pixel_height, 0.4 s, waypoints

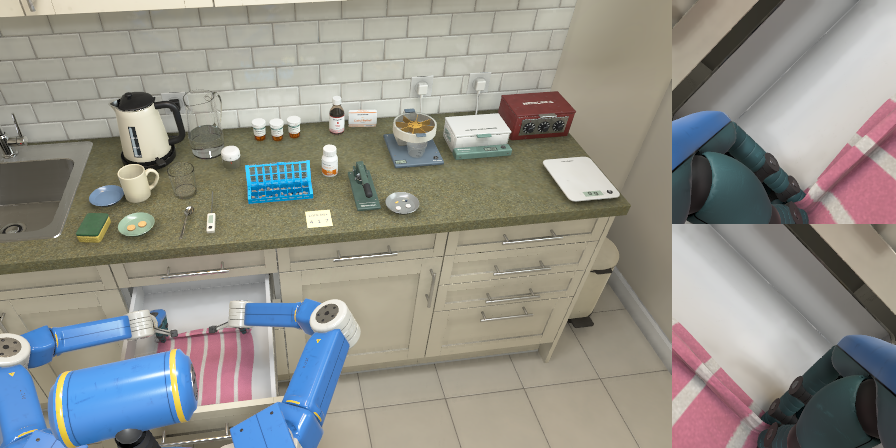R -284 1349 1026, 0 100 1, -14 -1 99, 0, tips 16 39 125, 22 51 126, 4 46 125. L -522 1349 994, 0 100 1, 14 1 -99, 0, tips 14 -38 124, 21 -47 125, 4 -47 124. Base. Camera 1364, 0 67 75, 100 0 0

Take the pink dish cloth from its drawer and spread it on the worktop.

R241317139500500500500t505543475i496470483m501488492 L154327139500500500500t507459477i495527484m501512493 B500500500
